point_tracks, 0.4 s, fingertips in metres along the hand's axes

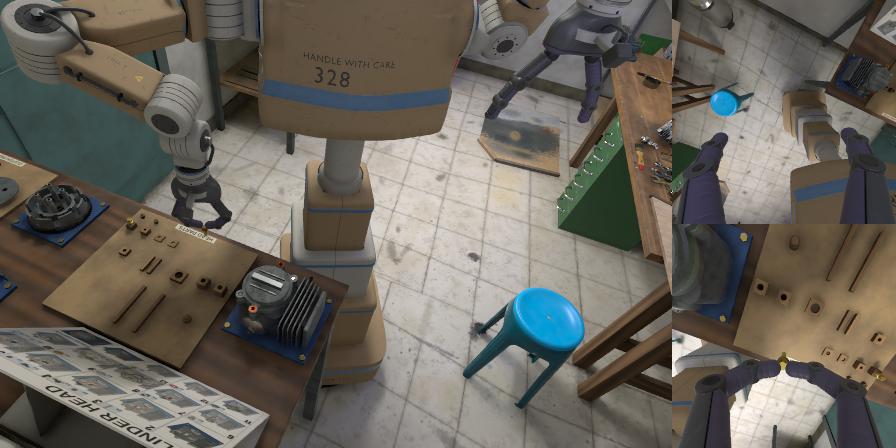R -283 8 867, -11 67 74, -99 -9 -6, 4, tips 0 -11 130, 0 9 131. L 306 -167 604, -10 66 74, -99 0 -13, 126, tips 0 75 146, 0 -74 147. Base. Camera 790, 10 -66 -74
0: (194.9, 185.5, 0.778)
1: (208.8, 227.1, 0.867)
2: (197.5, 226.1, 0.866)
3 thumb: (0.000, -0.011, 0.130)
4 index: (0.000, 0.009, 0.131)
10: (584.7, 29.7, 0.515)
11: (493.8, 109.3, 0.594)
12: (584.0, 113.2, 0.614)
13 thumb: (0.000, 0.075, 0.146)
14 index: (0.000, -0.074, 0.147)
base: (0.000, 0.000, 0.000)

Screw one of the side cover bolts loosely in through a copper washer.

0: (232.9, 191.0, 0.745)
1: (242.1, 231.1, 0.839)
2: (233.3, 234.9, 0.830)
3 thumb: (0.000, -0.004, 0.125)
4 index: (0.000, -0.003, 0.123)
10: (585.0, 30.1, 0.515)
11: (494.1, 109.6, 0.595)
12: (584.2, 113.5, 0.614)
